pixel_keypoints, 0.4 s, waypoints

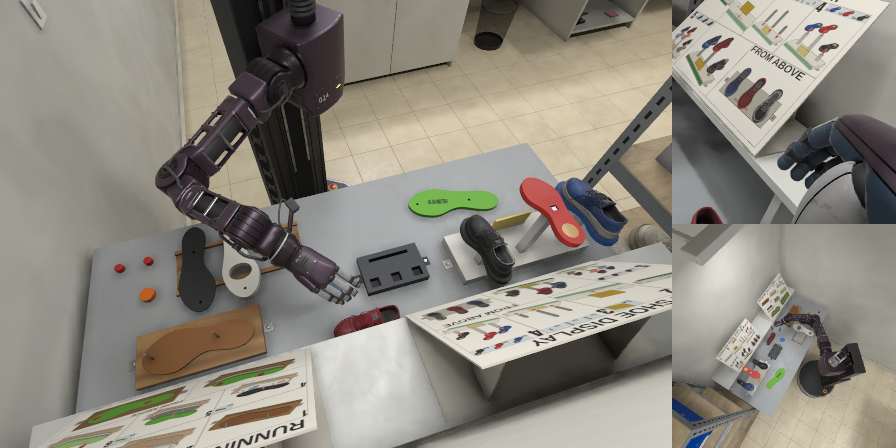R 10 105 687, 50 42 76, 68 36 -64, 60, tips 12 3 105, 18 75 105, 3 76 105, -10 76 102, -23 76 91. Base. Camera 1640, -4 -54 -84

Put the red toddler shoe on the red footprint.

R479605629514600592529643590t500500500i500500500m500500500r500500500l500500500 B500500500
